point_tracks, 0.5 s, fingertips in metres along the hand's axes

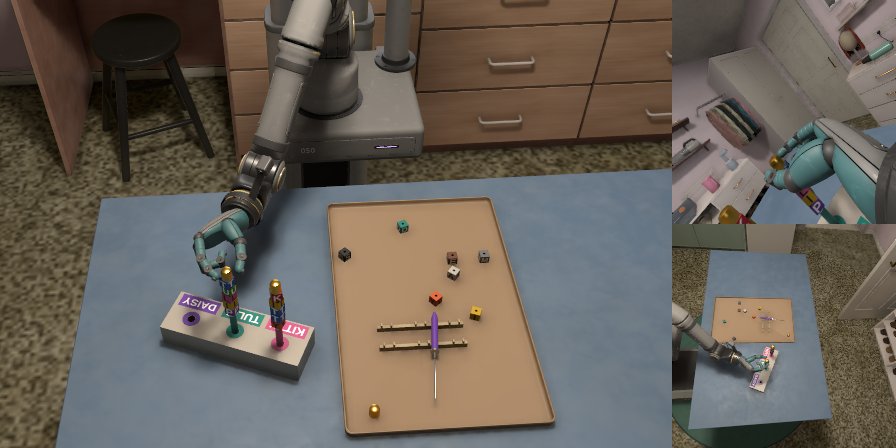R -154 65 1109, 34 69 -64, -94 24 -24, 12, tips 13 22 105, 13 56 105, 6 37 62. Base. Camera 1852, 0 -70 -71
0: (205.3, 210.9, 1.186)
1: (236.3, 266.4, 1.113)
2: (214.3, 272.1, 1.106)
3 thumb: (0.013, 0.022, 0.105)
4 index: (0.013, 0.056, 0.105)
5 middle: (0.006, 0.037, 0.062)
base: (0.000, 0.000, 0.000)

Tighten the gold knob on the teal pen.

0: (182.0, 219.2, 1.175)
1: (234.4, 264.5, 1.118)
2: (215.2, 274.8, 1.104)
4 index: (0.013, 0.057, 0.105)
